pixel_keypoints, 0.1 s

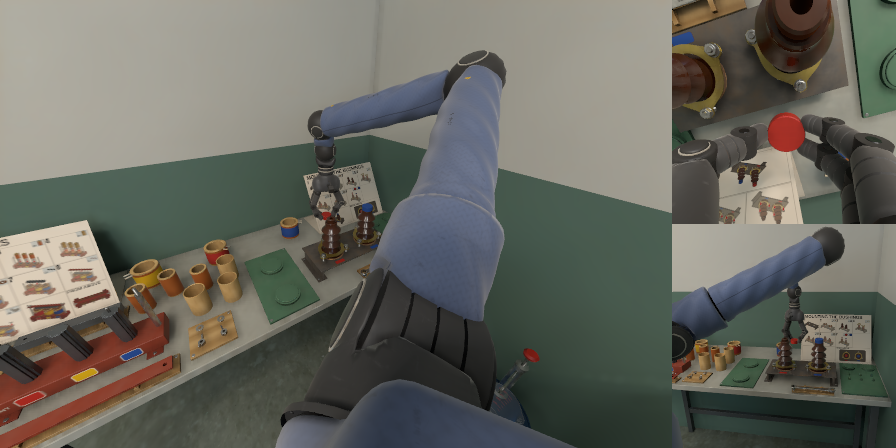R -39 -46 953, 0 84 54, -98 12 -19, 32, tips 0 -28 176, 15 28 178, -15 26 177. Base. Head -68 32. Camera 643, 0 -85 -53

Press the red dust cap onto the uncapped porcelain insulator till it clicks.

R490427438496469440486471442t500518494i500484496m500487496 B500500500 E501500
